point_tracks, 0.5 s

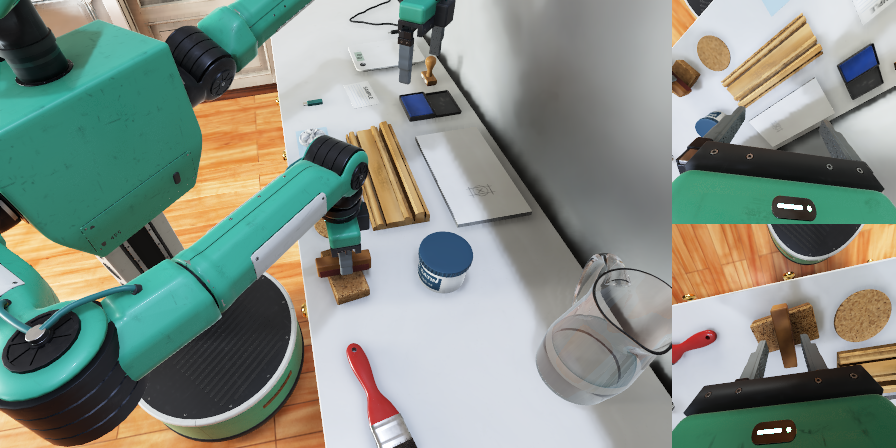R 13 56 713, 7 65 76, -15 -74 65, 48. L 160 -306 757, 6 65 76, 58 -64 50, 110. Camera 655, -7 -65 -76
0: (338.3, 208.3, 0.623)
1: (345.7, 269.8, 0.691)
2: (339.4, 239.5, 0.735)
10: (426.8, -8.1, 0.666)
11: (435.5, 46.2, 0.790)
12: (402.8, 76.7, 0.725)

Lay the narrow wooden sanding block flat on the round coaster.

0: (338.3, 217.3, 0.642)
1: (346.3, 276.2, 0.710)
2: (340.1, 246.5, 0.754)
10: (426.8, -8.0, 0.666)
11: (435.5, 46.2, 0.790)
12: (402.8, 76.8, 0.725)
